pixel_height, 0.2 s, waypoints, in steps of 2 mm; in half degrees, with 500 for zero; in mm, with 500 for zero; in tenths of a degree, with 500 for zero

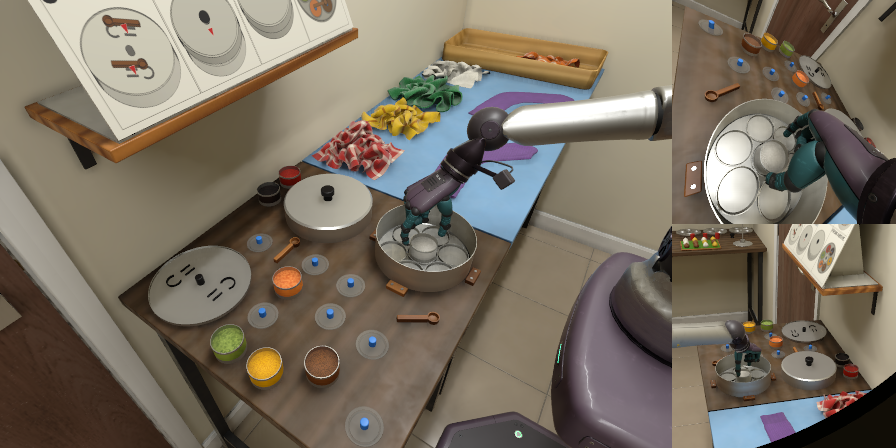R 163 565 582, 2 100 -4, -96 1 -27, 43, tips 16 7 124, 15 85 125, 6 44 65, -10 42 58, -22 41 53. Base. Camera 1465, -2 67 74, 100 3 0

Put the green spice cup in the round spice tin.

R414227467500500500502t500500500i500502500m500500506r500499505l501499504 B500500500
